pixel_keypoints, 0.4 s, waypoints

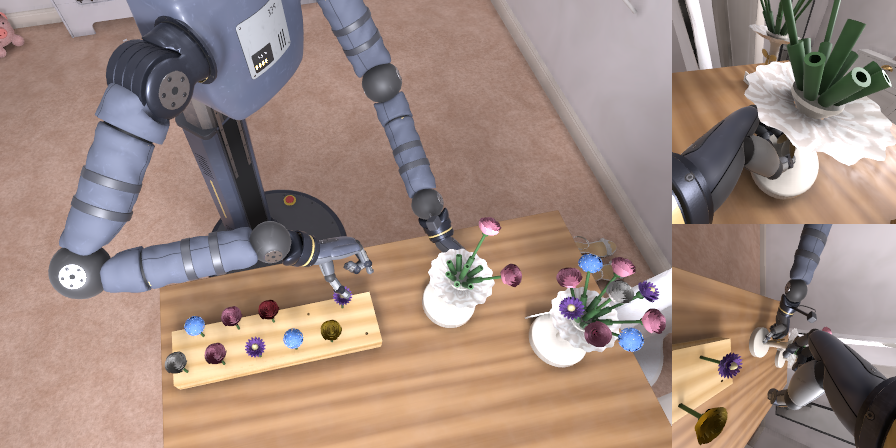R 43 114 966, 50 77 40, 67 -63 39, 37, tips 15 11 124, 15 83 125, 7 43 74, -10 40 66, -21 39 60. L 273 166 1117, -19 96 19, -96 -22 14, 9, tips 14 -28 124, 16 -60 125, 7 -46 62, -10 -43 56, -22 -42 51. Base. Camera 1095, -1 -50 -86

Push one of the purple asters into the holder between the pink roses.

R471530545495609538514576539t501500500m500500500r500500500l500500500 L628531500610602499619605500t504482495i503519493m500500500r500500500l501501501 B500500500
